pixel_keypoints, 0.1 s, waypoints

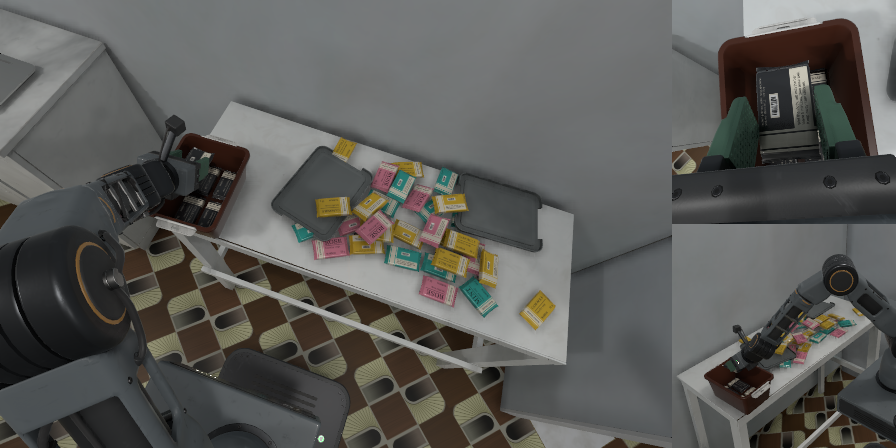R -306 -127 715, 12 -40 91, 96 26 -2, 49. Camera 790, 8 -40 -91

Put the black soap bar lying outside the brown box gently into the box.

R325436538344407532371418532
